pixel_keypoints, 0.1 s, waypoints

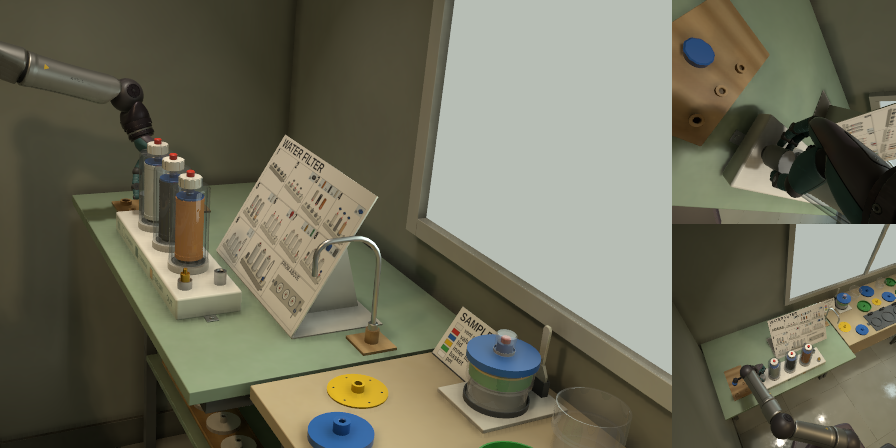R -430 -61 1934, -25 95 -17, 90 29 34, 34, tips 15 22 124, 24 72 125, 6 70 124, -10 40 62, -21 39 56. Base. Camera 744, 8 -93 -35

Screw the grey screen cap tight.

R318383501298454493326462506t500490500i500510500m500511500r500500501l500500501 B500500500
